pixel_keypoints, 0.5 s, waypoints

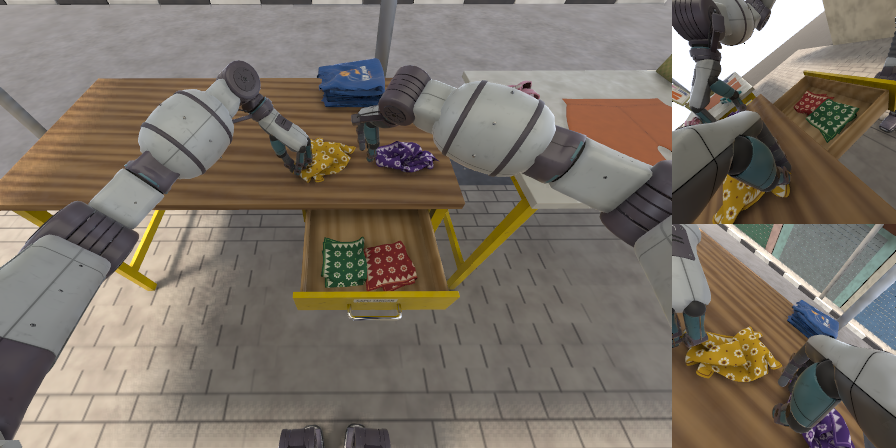R 92 -215 764, 0 57 82, -21 -80 56, 30, tips 21 33 153, 30 83 154, 6 83 155. L -120 -162 770, 0 56 83, -97 -19 13, 0, tips 18 -51 154, 26 -65 155, 4 -62 155. Base. Head 0 56. Camera 1407, 0 -56 -83

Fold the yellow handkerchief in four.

R535332500533395503528382497t500500500i500500500m500500500 L433367497439417498445420496t506470487i502520492m502510495 B500500500 E500500
